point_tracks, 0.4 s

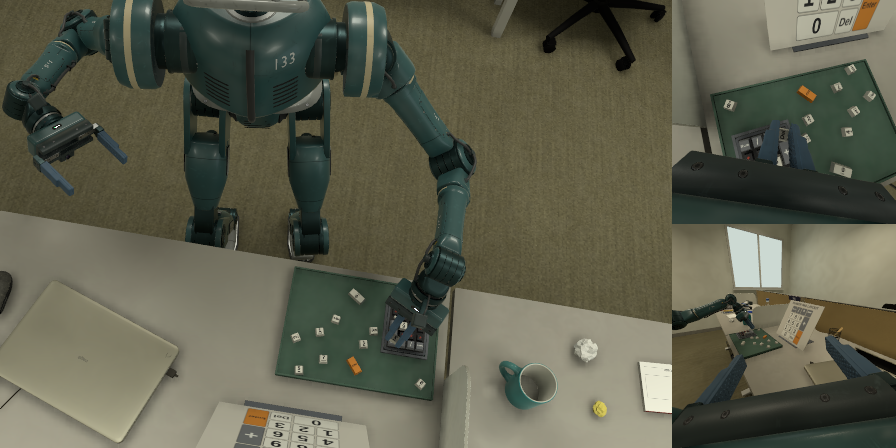R -448 -97 1218, 73 67 -16, -61 53 -59, 110. L 122 231 1333, -39 73 56, -80 -57 19, 14. Base. Camera 2117, 9 -42 -90
0: (51.7, 129.4, 1.237)
1: (122.3, 154.5, 1.256)
2: (64.4, 188.3, 1.180)
10: (422.0, 297.3, 1.266)
11: (388.0, 331.6, 1.336)
12: (401.6, 341.6, 1.330)
base: (0.000, 0.000, 0.000)

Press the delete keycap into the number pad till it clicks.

0: (51.7, 129.3, 1.237)
1: (122.3, 154.5, 1.256)
2: (64.4, 188.3, 1.180)
10: (433.6, 292.9, 1.271)
11: (394.5, 319.8, 1.348)
12: (403.2, 331.3, 1.339)
